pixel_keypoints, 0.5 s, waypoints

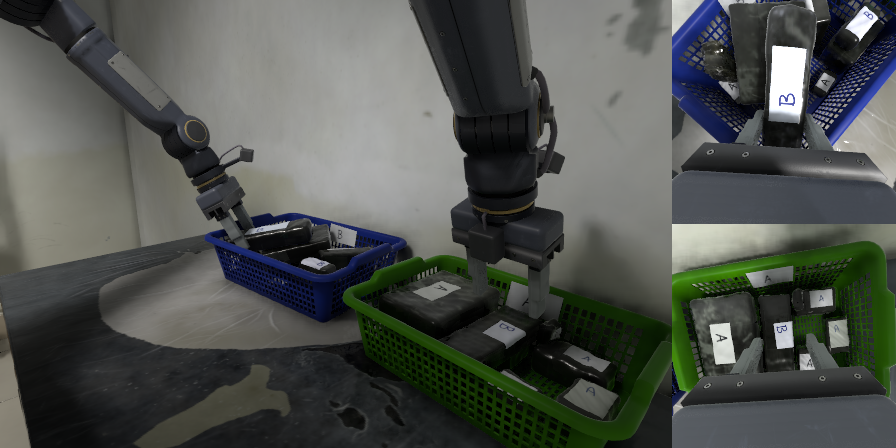R 214 88 489, 24 86 45, 61 23 -76, 64. L -180 29 794, 46 85 27, -8 33 -94, 56. Camera 337, 1 -96 -28

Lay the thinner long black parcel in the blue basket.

R659530527635627523696669526 L379441499404530492417507506
